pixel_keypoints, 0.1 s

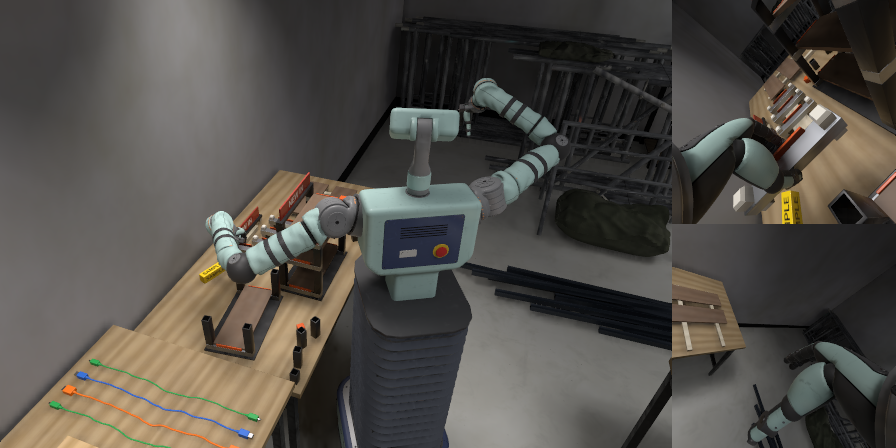R 471 -351 1834, -1 81 58, -15 -58 80, 81, tips 13 -10 103, 18 89 104, 3 90 105. L -356 90 1852, -2 80 60, -28 57 -77, 20, tips 13 -23 104, 17 -56 105, 3 -57 104. Base. Camera 1336, 1 -81 -59

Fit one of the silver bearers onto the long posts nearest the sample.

R631310500 L405496486407538489409532483t501487496i500510497m500504499 B500500500
